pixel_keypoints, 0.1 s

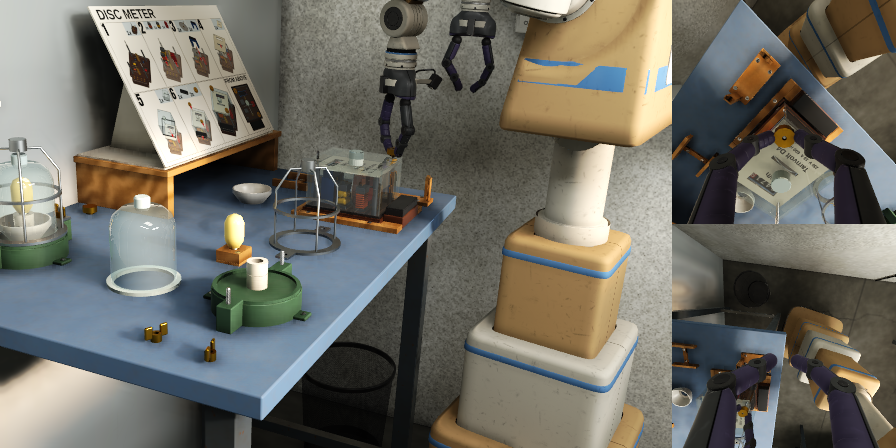R 272 -290 1522, -6 95 31, 95 15 -27, 15, tips 0 -16 146, 0 15 147. L 110 -146 1388, -5 95 31, 40 30 -86, 20, tips 0 19 146, 0 -17 146. Base. Camera 413, 5 -95 -31

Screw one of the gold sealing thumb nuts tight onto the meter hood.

R635202500621290499635292500t500499500i500500500 L561289500557386504555382495t500489496i500514495 B500500500
